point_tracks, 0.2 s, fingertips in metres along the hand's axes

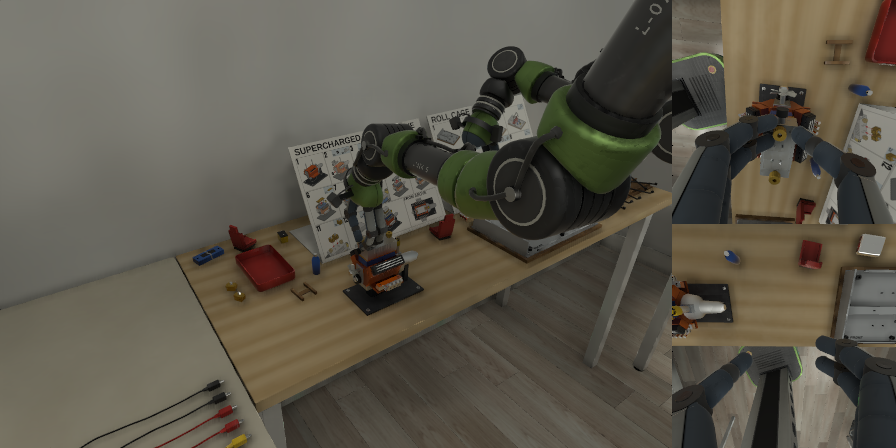R 306 -95 977, 3 87 50, 79 -32 51, 65, tips 0 -42 145, 12 40 146, -12 40 146. L 57 31 917, 2 87 49, -54 -40 74, 15, tips 0 16 145, 12 -15 146, -12 -17 146. Base. Camera 1421, -3 -87 -50
0: (480.5, 127.0, 0.917)
1: (460.9, 185.3, 0.955)
2: (485.2, 174.8, 0.999)
3 thumb: (0.000, -0.042, 0.145)
4 index: (0.012, 0.040, 0.146)
5 middle: (-0.012, 0.040, 0.146)
10: (362.7, 185.1, 0.858)
11: (357.4, 234.2, 0.930)
12: (367.3, 241.5, 0.904)
13 thumb: (0.000, 0.016, 0.145)
14 index: (0.012, -0.015, 0.146)
15 middle: (-0.012, -0.017, 0.146)
base: (0.000, 0.000, 0.000)

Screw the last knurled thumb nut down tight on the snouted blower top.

0: (480.6, 127.0, 0.917)
1: (460.9, 185.3, 0.955)
2: (485.4, 174.8, 0.999)
4 index: (0.012, 0.041, 0.146)
10: (362.8, 185.2, 0.857)
11: (357.3, 234.1, 0.930)
12: (367.8, 241.8, 0.902)
13 thumb: (0.000, 0.018, 0.145)
14 index: (0.012, -0.016, 0.146)
